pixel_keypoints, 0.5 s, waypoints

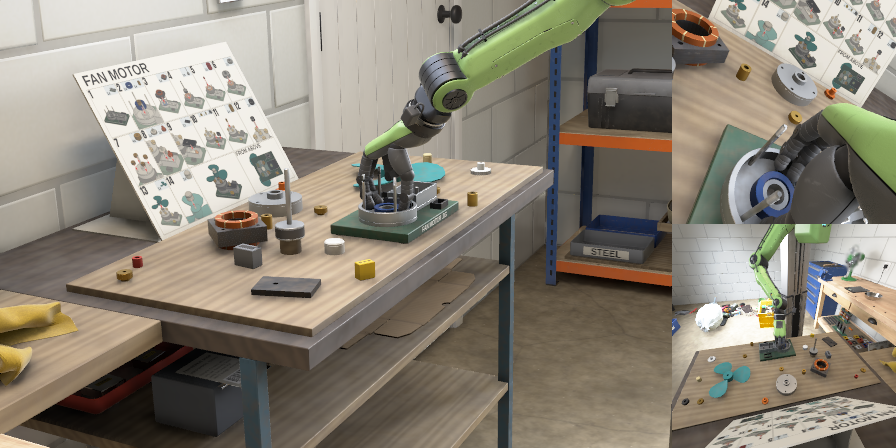R 82 -35 1609, 4 96 29, -73 -17 66, 44, tips 15 16 124, 24 76 125, 6 73 125, -10 43 56. Base. Camera 491, -4 -96 -29

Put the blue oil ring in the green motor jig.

R549333496567450495534441498t500500500i500500500m500507501r500499500 B500500500
